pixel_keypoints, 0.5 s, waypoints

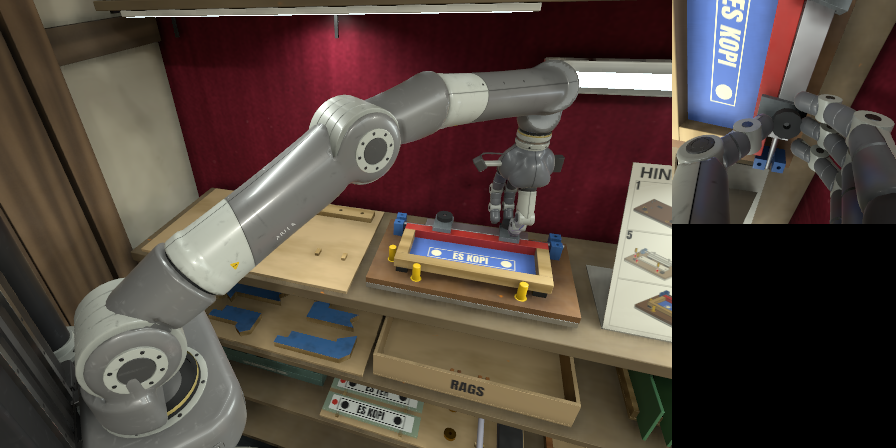R 380 -8 864, 5 82 57, 11 -57 81, 28, tips 0 -24 175, 30 19 176, 0 28 178, -30 20 176. Camera 582, -5 -84 -54

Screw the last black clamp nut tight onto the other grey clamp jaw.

R682418505667496519677489487t500507498i500500500m500491498r500500500
